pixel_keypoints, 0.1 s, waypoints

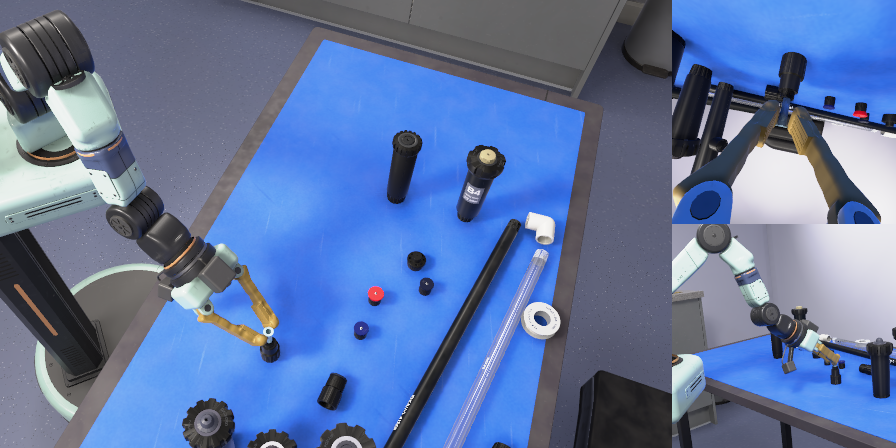R -100 140 815, 65 69 31, 51 -70 50, 12. Camera 828, 5 -56 -82

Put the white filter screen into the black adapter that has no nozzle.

R363574516420673517431650514
